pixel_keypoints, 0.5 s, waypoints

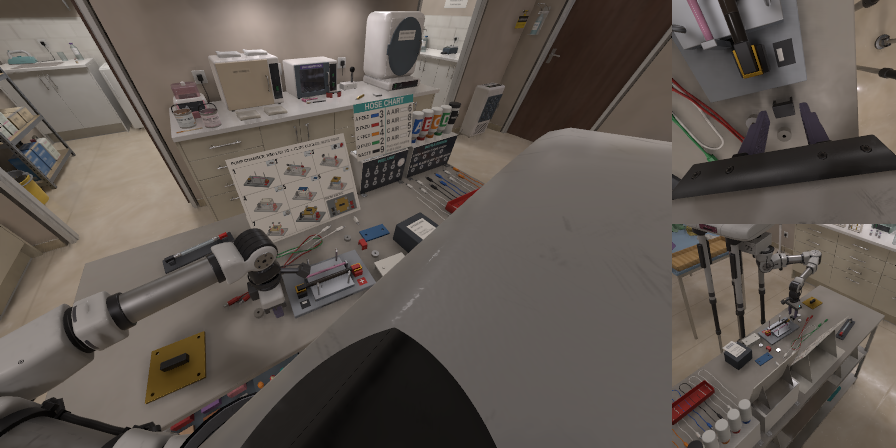R -154 209 586, 0 72 70, 40 64 -66, 43. Base. Camera 599, 0 -72 -69

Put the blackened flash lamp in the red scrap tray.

R451532438454565449461594445 B500500500
